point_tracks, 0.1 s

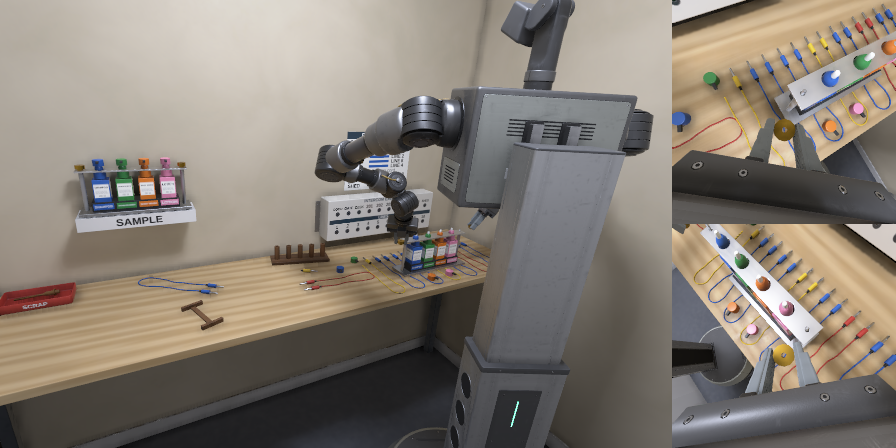R 586 6 1558, -55 79 29, 4 -32 95, 27. L 254 66 1417, 7 66 75, 97 12 -20, 27. Base. Camera 1477, 5 -94 -33
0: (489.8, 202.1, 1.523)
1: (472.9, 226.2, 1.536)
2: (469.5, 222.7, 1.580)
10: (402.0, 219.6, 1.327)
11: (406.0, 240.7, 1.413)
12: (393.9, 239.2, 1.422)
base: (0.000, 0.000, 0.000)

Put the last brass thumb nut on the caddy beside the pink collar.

0: (487.7, 199.9, 1.559)
1: (470.2, 222.6, 1.585)
2: (468.8, 221.1, 1.604)
10: (408.4, 212.0, 1.335)
11: (408.1, 233.0, 1.423)
12: (403.0, 232.3, 1.427)
